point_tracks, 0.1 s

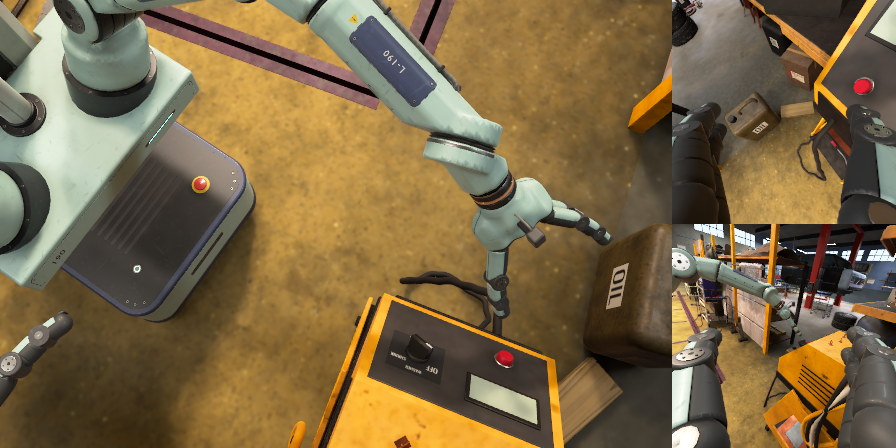R -285 197 681, 90 -41 17, 44 85 -29, 152, tips 0 -92 177, 15 90 178, -15 90 178. L 319 68 920, 57 61 54, -76 65 7, 152, tips 0 92 177, 15 -91 178, -15 -91 178. Camera 1792, -1 -24 -97
0: (-27.4, 450.6, 0.661)
1: (55.5, 330.3, 0.706)
2: (105.3, 474.4, 0.656)
3: (0.000, -0.092, 0.177)
4: (0.015, 0.090, 0.178)
5: (-0.015, 0.090, 0.178)
10: (513.2, 218.8, 0.855)
11: (501.8, 304.4, 0.926)
12: (591.2, 231.0, 0.914)
13: (0.000, 0.092, 0.177)
14: (0.015, -0.091, 0.178)
15: (-0.015, -0.091, 0.178)

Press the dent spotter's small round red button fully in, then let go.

0: (-27.5, 450.7, 0.661)
1: (55.5, 330.4, 0.705)
2: (105.3, 474.5, 0.656)
10: (520.2, 233.3, 0.855)
11: (508.8, 317.7, 0.926)
12: (597.6, 243.8, 0.915)
